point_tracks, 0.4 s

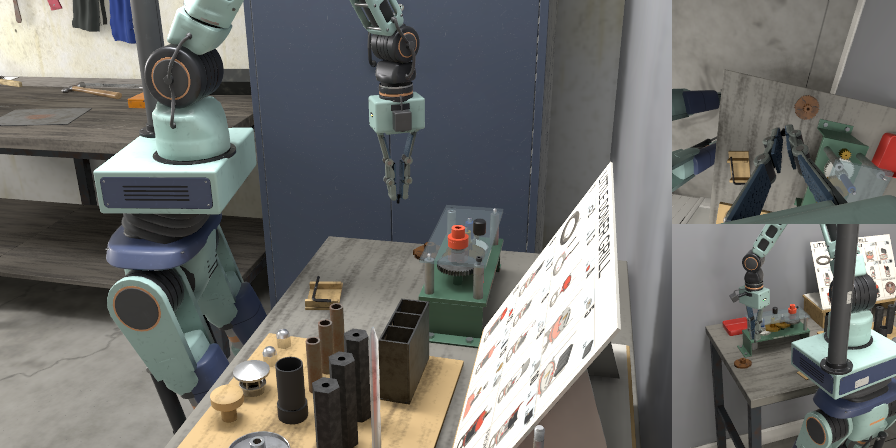R 121 -69 1504, 5 92 38, 98 -11 15, 8. Base. Camera 672, -5 -92 -38
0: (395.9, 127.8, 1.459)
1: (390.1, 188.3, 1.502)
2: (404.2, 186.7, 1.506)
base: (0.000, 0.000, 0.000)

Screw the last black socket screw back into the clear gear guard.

0: (422.5, 114.1, 1.410)
1: (420.2, 177.7, 1.448)
2: (425.2, 174.5, 1.463)
